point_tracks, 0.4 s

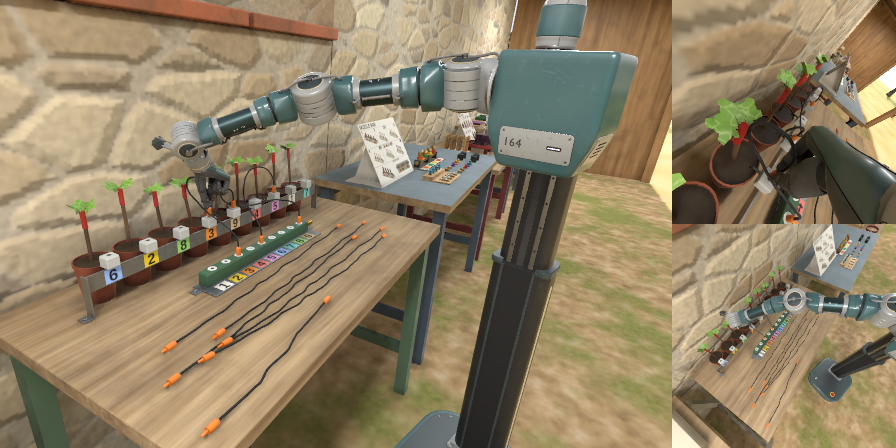R -356 -58 1142, -11 92 39, 33 -33 88, 0, tips 15 39 125, 16 54 126, 6 44 65, -10 42 58, -22 41 52. Base. Camera 558, 6 -93 -37
0: (207.5, 160.5, 1.095)
1: (205.8, 203.3, 1.133)
2: (210.1, 201.2, 1.150)
3: (0.015, 0.039, 0.125)
4: (0.016, 0.054, 0.126)
5: (0.006, 0.044, 0.065)
6: (-0.010, 0.042, 0.058)
7: (-0.022, 0.041, 0.052)
base: (0.000, 0.000, 0.000)

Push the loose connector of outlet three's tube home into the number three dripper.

0: (206.9, 164.5, 1.096)
1: (205.3, 207.1, 1.133)
2: (209.6, 205.0, 1.151)
3: (0.015, 0.050, 0.121)
4: (0.018, 0.042, 0.122)
5: (0.006, 0.044, 0.067)
6: (-0.010, 0.041, 0.060)
7: (-0.021, 0.041, 0.053)
